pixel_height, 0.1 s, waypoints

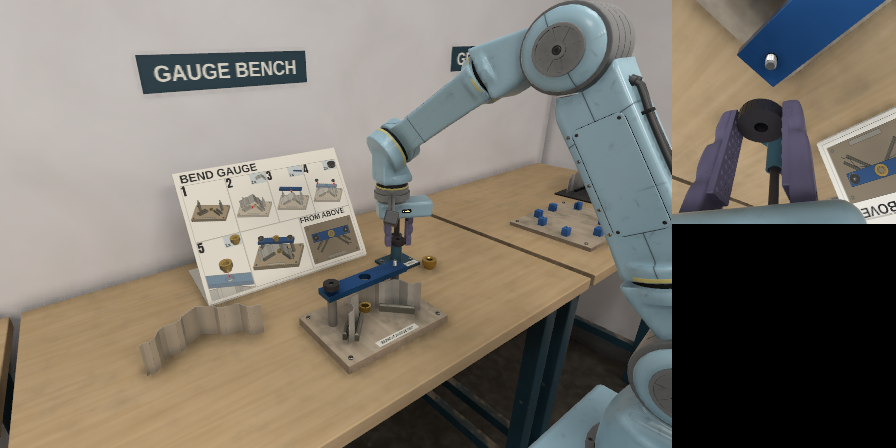R 100 349 740, 0 100 1, -100 0 -8, 29. Camera 492, -1 39 92, 100 3 0

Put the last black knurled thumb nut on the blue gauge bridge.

R387247137500465500471
